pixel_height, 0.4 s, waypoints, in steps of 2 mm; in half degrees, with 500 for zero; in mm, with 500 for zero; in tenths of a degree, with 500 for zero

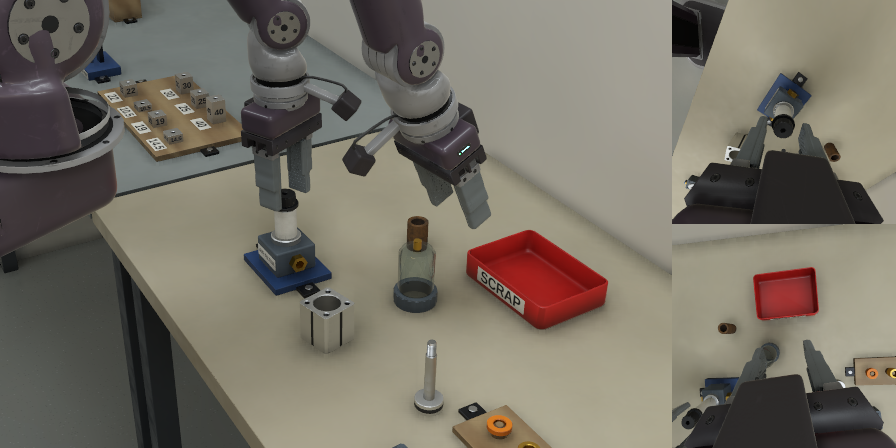R 137 577 1018, 32 92 23, 58 0 -81, 53. L -65 620 1125, 1 100 1, 60 -1 80, 46. Base. Camera 1587, 0 51 86, 100 0 0

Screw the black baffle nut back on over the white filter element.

R458201505500500500500 L284188484500467500500 B500500500
